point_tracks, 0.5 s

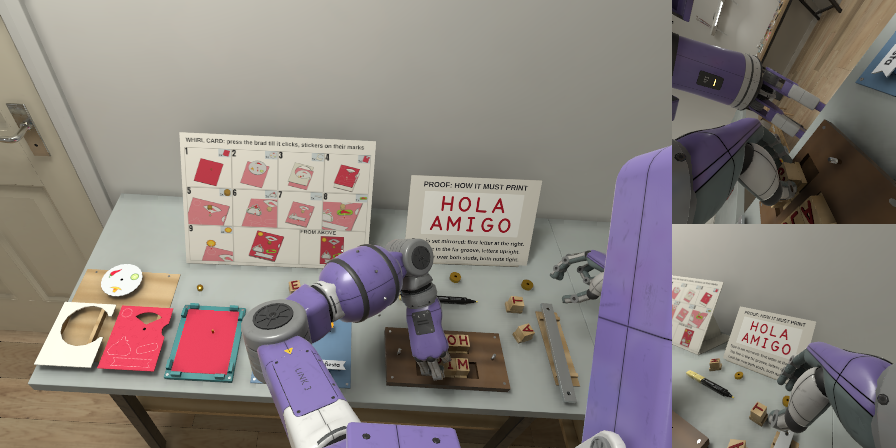R 458 124 946, -52 51 68, -9 -83 55, 36, tips 15 21 125, 24 72 125, 6 72 125, -10 41 66. L 190 262 909, 40 62 68, 3 -74 67, 22, tips 14 -28 124, 24 -64 125, 6 -65 125, -10 -43 56. Base. Camera 894, 5 -67 -74
0: (618.8, 257.4, 0.864)
1: (568.1, 297.8, 0.931)
2: (558.1, 272.5, 0.962)
3: (0.015, 0.021, 0.125)
4: (0.024, 0.072, 0.125)
5: (0.006, 0.072, 0.125)
6: (-0.010, 0.041, 0.066)
10: (415.6, 329.6, 0.828)
11: (432.0, 348.8, 0.923)
12: (434.4, 368.9, 0.895)
13: (0.014, -0.028, 0.124)
14: (0.024, -0.064, 0.125)
15: (0.006, -0.065, 0.125)
16: (-0.010, -0.043, 0.056)
base: (0.000, 0.000, 0.000)

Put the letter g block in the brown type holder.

0: (618.6, 257.3, 0.864)
1: (567.9, 297.7, 0.931)
2: (557.9, 272.4, 0.962)
3: (0.015, 0.020, 0.125)
10: (416.5, 334.1, 0.832)
11: (432.5, 355.5, 0.923)
12: (434.9, 368.1, 0.906)
13: (0.016, -0.043, 0.120)
14: (0.023, -0.055, 0.123)
15: (0.006, -0.058, 0.122)
16: (-0.010, -0.042, 0.056)
